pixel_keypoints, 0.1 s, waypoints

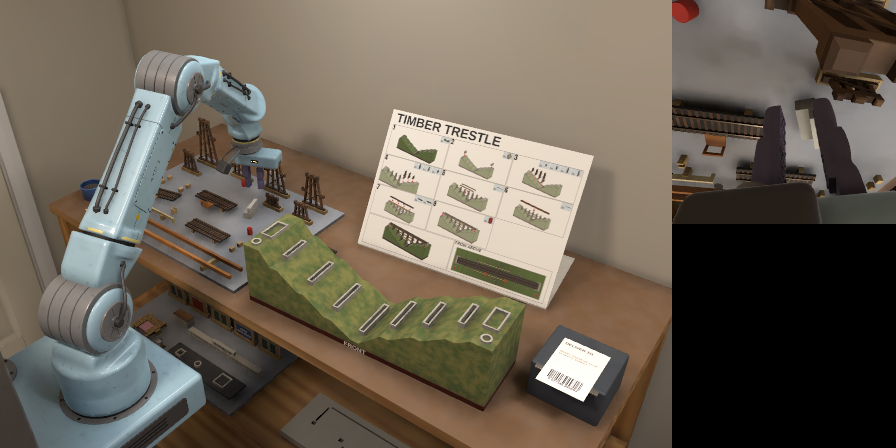R -201 -99 1575, 2 83 56, 96 14 -24, 20. Base. Camera 851, -2 -83 -55

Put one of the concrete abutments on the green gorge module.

R408377483405443484421447484 B500500500
